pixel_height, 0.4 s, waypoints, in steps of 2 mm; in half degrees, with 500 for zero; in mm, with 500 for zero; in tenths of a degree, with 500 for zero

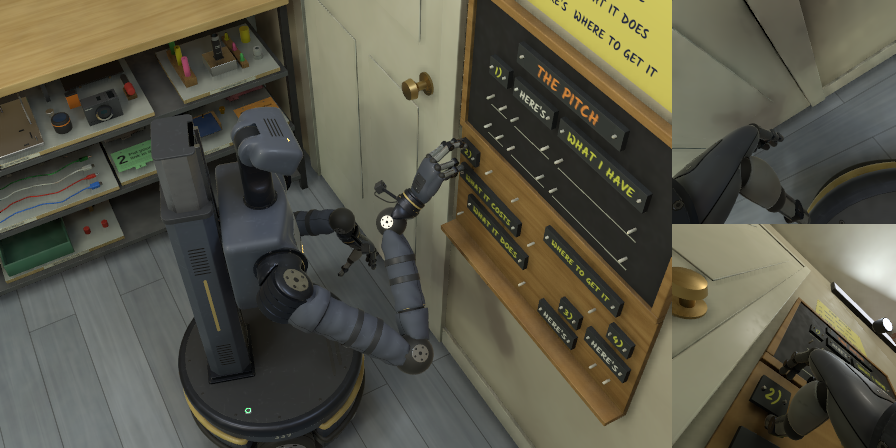R 213 1312 1406, 89 -2 45, -2 -100 0, 61, tips 15 9 124, 24 85 125, 6 85 126, -10 40 65, -21 39 59. L -46 1875 1540, -29 94 -18, -79 -35 -51, 96, tips 15 12 123, 21 -106 124, 4 -106 125, -13 -107 122, -28 -104 102. Base. Camera 2207, -4 73 68, 100 6 0

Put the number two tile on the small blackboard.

R466153447500500500501t500499500i500500500m500500500r500501499l500500500 L356268166 B500500500
